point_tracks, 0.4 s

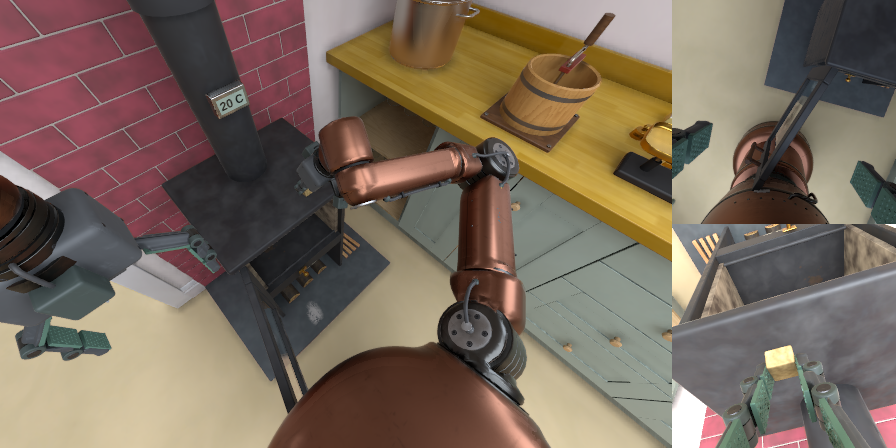R -78 -102 666, -35 10 93, -74 58 -35, 27. L -232 104 340, 0 51 86, 73 -59 35, 138. Camera 1381, 0 -51 -86
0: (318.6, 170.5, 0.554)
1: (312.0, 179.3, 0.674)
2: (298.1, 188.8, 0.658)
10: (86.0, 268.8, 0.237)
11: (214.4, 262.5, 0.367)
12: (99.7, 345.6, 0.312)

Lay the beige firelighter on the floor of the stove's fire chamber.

0: (346.2, 183.5, 0.583)
1: (342.2, 200.4, 0.701)
2: (331.3, 208.9, 0.686)
10: (85.9, 269.1, 0.236)
11: (214.3, 262.6, 0.367)
12: (99.6, 345.7, 0.312)
